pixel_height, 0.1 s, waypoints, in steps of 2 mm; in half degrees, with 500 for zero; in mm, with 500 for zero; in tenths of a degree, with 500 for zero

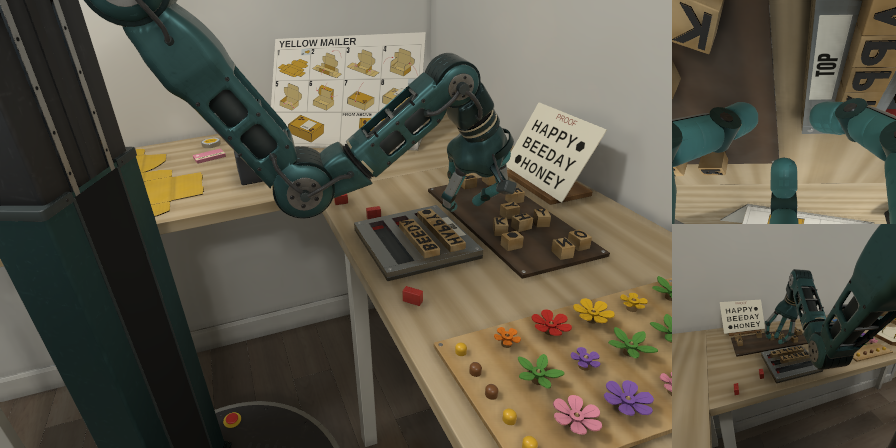R 194 402 780, -11 91 39, -95 -21 22, 38, tips 0 -28 152, 24 14 153, -24 14 152. Base. Camera 1317, -4 49 87, 100 9 0

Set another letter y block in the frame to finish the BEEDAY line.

R502189458500498498501i501500500m500500500 B501500501
